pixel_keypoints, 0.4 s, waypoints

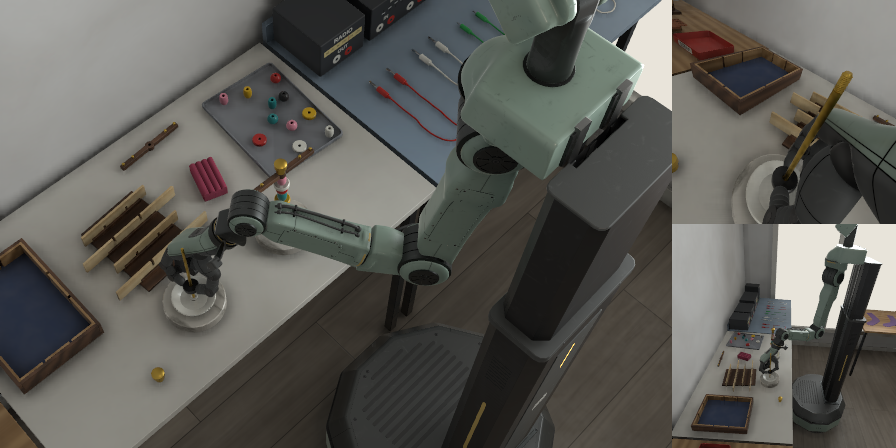R -290 128 1845, -6 78 62, -88 -33 33, 15, tips 23 32 129, 23 78 130, 8 53 81, -14 50 72. Base. Camera 1726, 2 -52 -85

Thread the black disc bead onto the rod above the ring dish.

R355539517364609517351602516t500501499i501496499m500500498r500500498 B500500500
